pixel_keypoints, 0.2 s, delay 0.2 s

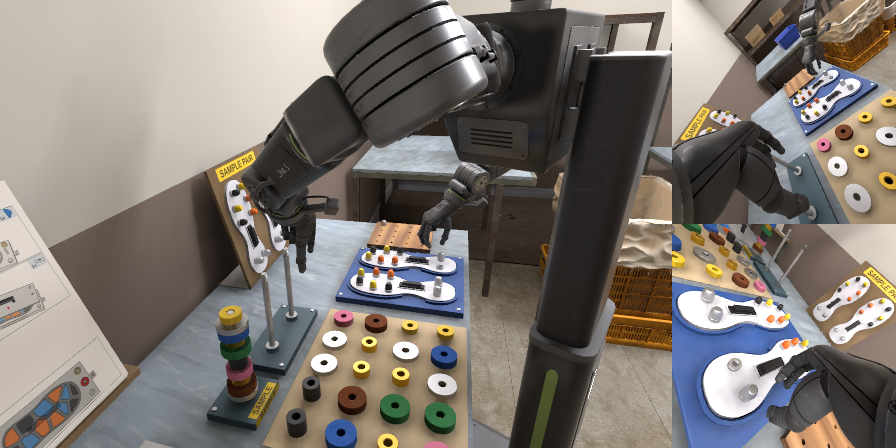R 274 52 1123, 3 91 40, -98 11 -16, 28, tips 12 19 104, 20 59 105, 5 60 105, -8 34 52, -19 33 47. L -52 56 712, 3 92 40, -14 40 -91, 38, tips 13 -5 104, 12 -73 105, 5 -36 63, -9 -33 55, -18 -33 50. Base. Camera 572, -3 -92 -40

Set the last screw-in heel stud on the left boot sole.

R572442591576496589565500585t500500500i500500500m500499500r500500502l500500501 L465450502466557505472536498t500501500i500499500m500500500r500500500l500500500 B500500500
